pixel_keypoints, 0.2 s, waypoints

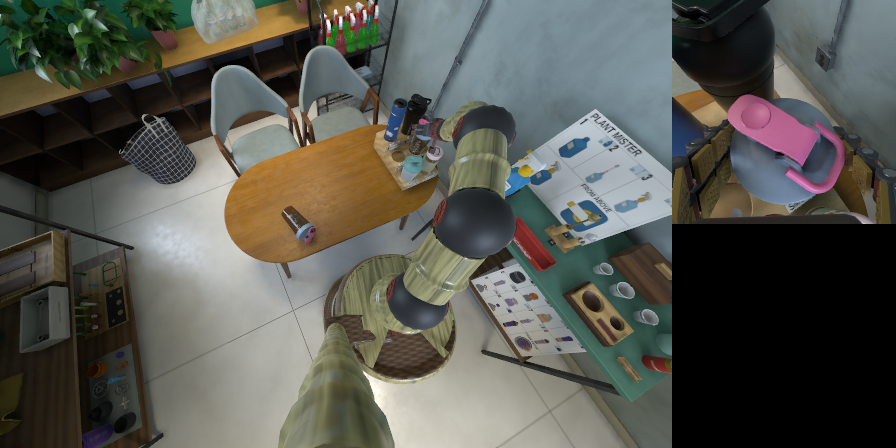R 434 -456 1093, 5 -38 92, 100 8 -3, 95. Camera 1059, 0 -36 -93

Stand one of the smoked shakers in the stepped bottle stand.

R596359501574358501601362501
